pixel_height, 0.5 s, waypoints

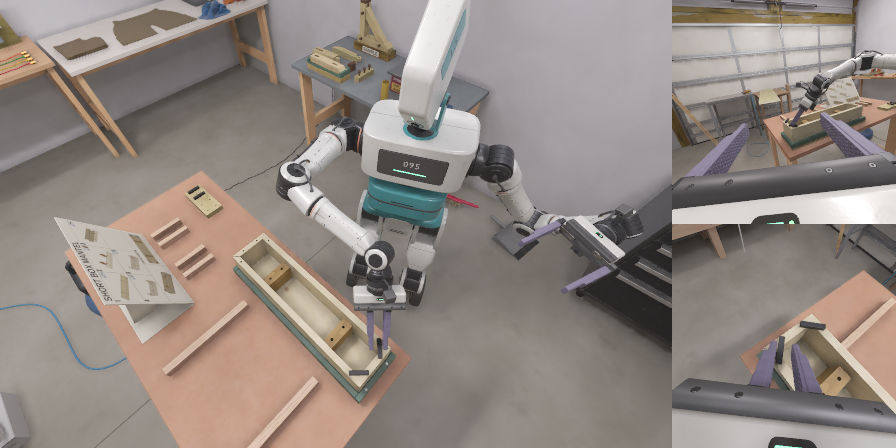R 93 862 230, 1 81 -59, -100 0 -1, 26. L 495 674 365, -91 7 -40, -40 -1 92, 128. Base. Camera 1015, -2 81 59, 100 2 0

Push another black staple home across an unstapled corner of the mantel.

R348313182500499500500 L544263340500500500500 B500500500
